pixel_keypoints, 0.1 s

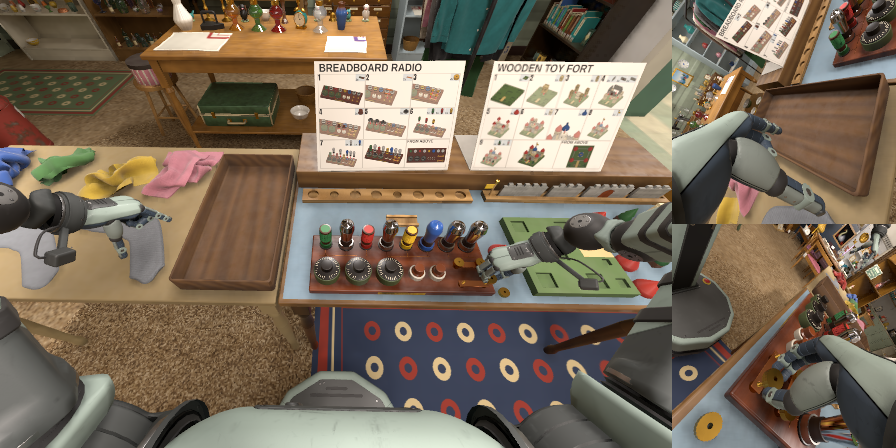R 375 127 612, -1 59 80, -100 -2 1, 18, tips 13 24 104, 20 55 105, 5 53 105, -8 36 47. L -376 22 505, 0 59 81, -52 69 -51, 61, tips 12 11 103, 13 -89 104, 5 -36 62, -9 -34 55. Base. Camera 1397, 1 -59 -80

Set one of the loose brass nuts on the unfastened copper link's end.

R681542515657579512648579512t501510498i499493498m500497499r500500500 L266453500291540497329493503t500500500i500499500m500500500r500500500 B500500500
